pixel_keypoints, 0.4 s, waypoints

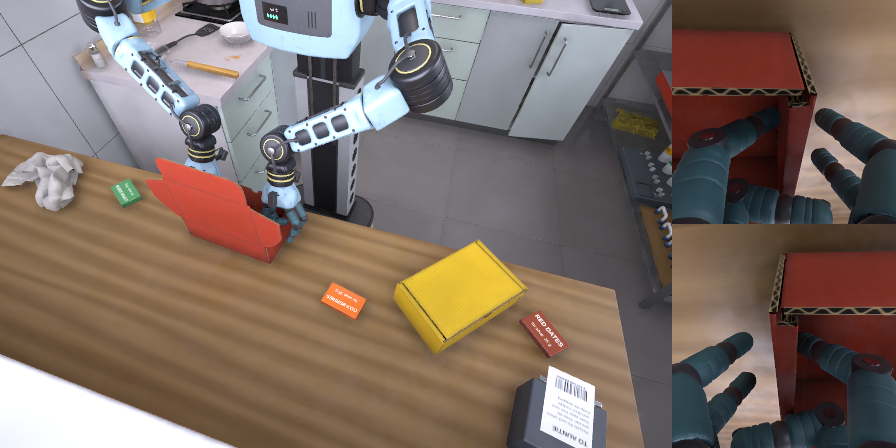R -339 -50 911, -18 80 57, 92 34 -20, 29, tips 18 -31 131, 19 14 130, -19 -21 79, -19 -32 131. L -133 16 863, -8 83 55, 94 25 -24, 25, tips 18 31 131, 19 -10 132, -19 19 82, -19 31 131. Base. Camera 730, 1 -62 -79

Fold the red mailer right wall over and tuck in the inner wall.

R366405492363465492376472493t500500500i500492497m500504511r500500500 L443441488448509493435503490t500500500i500503499m500499508r500499500 B500500500
